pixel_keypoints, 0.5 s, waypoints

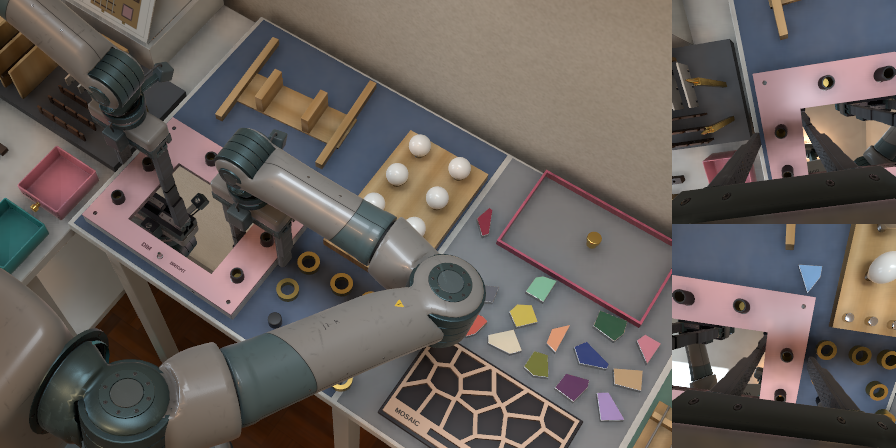R -123 31 1584, 1 47 88, 82 50 -28, 86. L -327 -95 1654, 1 47 88, 82 51 -27, 86. Base. Camera 2226, -2 -47 -88

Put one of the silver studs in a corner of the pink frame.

R450439467429471470481520469 L335338476371421477323375478 B500500500
